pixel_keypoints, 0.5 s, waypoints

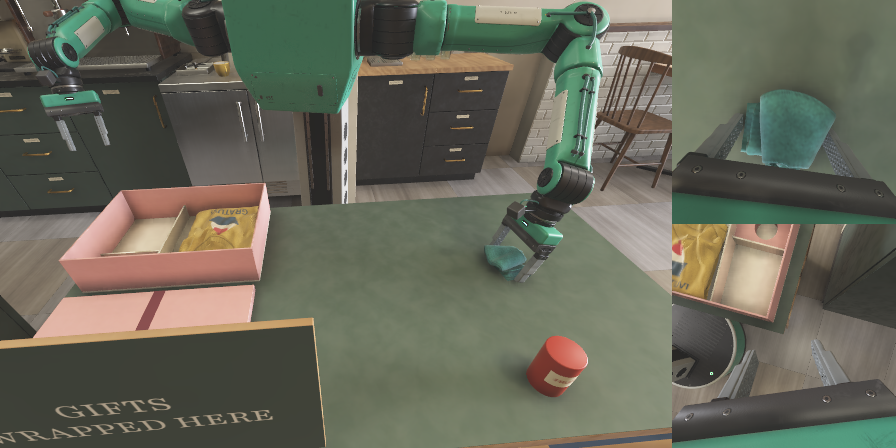R -640 -209 825, 17 94 29, -87 28 -40, 65. L 399 86 743, -25 80 55, -18 -59 78, 96. Base. Camera 541, -2 -79 -61

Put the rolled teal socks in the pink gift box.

R235306500 L699492500656531497683579505 B500500500
